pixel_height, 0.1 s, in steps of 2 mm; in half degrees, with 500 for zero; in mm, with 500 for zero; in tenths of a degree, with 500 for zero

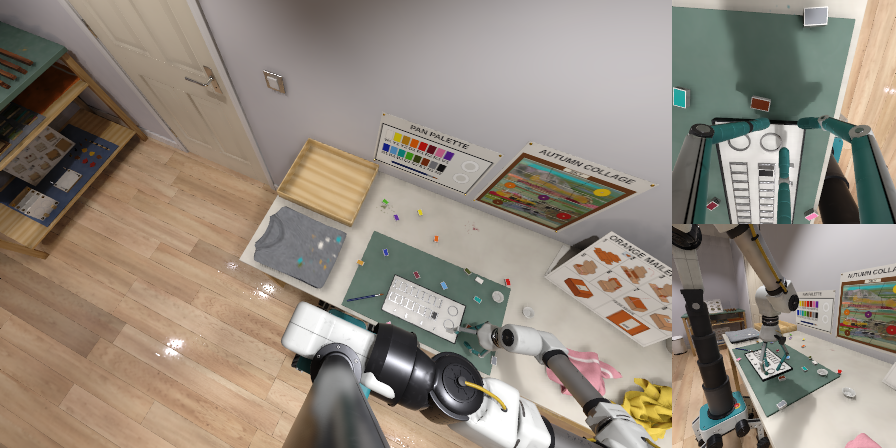R 479 1172 5, -13 99 4, -78 -7 -62, 44, tips 0 -29 200, 24 14 199, -24 14 199. Base. Camera 2039, -1 93 36, 100 1 0

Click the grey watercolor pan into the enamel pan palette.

R483350432501496500509t500497500i504502500m496502500 B500500500
